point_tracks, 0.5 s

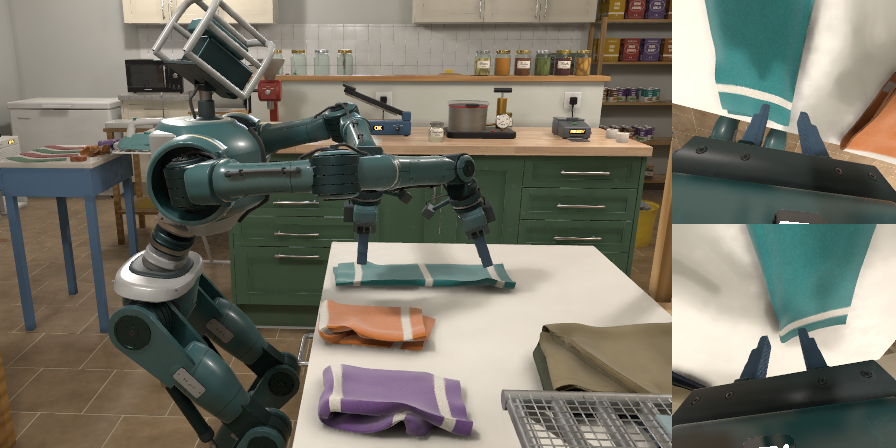R 320 70 1317, 36 88 32, 5 -36 93, 40. L 57 65 1328, -5 93 37, -5 37 -93, 40. Base. Camera 1312, 0 -96 -28
0: (467.4, 206.1, 1.278)
1: (486.2, 261.2, 1.289)
2: (481.3, 249.9, 1.345)
10: (364.7, 201.0, 1.283)
11: (361.0, 258.8, 1.300)
12: (361.4, 247.4, 1.355)
base: (0.000, 0.000, 0.000)

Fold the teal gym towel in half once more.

0: (469.2, 197.4, 1.271)
1: (480.3, 255.0, 1.285)
2: (482.3, 241.7, 1.339)
10: (366.0, 190.0, 1.308)
11: (360.8, 247.6, 1.314)
12: (367.7, 238.9, 1.372)
